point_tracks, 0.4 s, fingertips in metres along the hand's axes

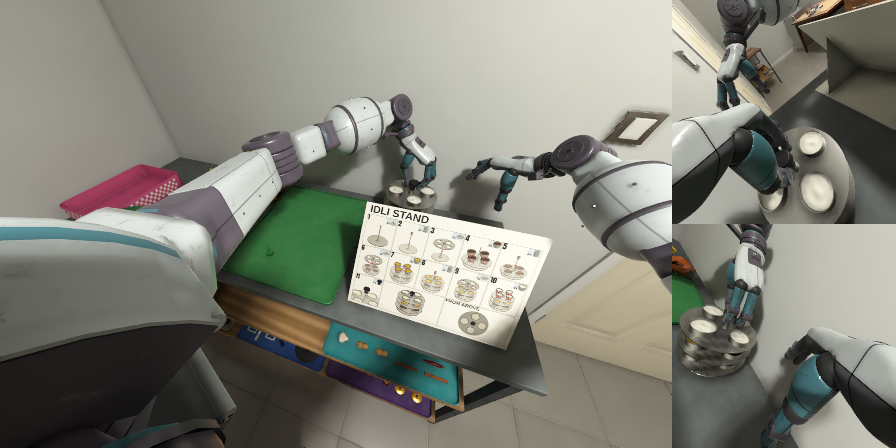R 501 -114 753, -6 57 82, -27 -80 54, 119, tips 21 -14 152, 30 130 154, 6 130 154. L 285 -153 823, 1 72 69, -88 -33 36, 25, tips 21 -35 153, 34 -82 155, 9 -81 154. Base. Head 42 43. Camera 629, 0 -73 -69
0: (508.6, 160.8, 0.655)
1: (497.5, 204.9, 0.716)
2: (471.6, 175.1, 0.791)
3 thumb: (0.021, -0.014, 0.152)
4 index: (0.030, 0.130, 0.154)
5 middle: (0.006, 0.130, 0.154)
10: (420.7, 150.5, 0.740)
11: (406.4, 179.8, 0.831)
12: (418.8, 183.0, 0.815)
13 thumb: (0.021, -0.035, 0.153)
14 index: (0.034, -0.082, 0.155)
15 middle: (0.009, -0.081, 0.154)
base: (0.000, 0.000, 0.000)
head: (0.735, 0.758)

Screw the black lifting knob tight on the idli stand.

0: (508.5, 160.6, 0.654)
1: (497.3, 204.7, 0.715)
2: (471.5, 174.8, 0.790)
5 middle: (0.006, 0.130, 0.155)
10: (420.6, 149.8, 0.740)
11: (406.4, 179.3, 0.830)
12: (418.3, 182.4, 0.815)
head: (0.735, 0.757)
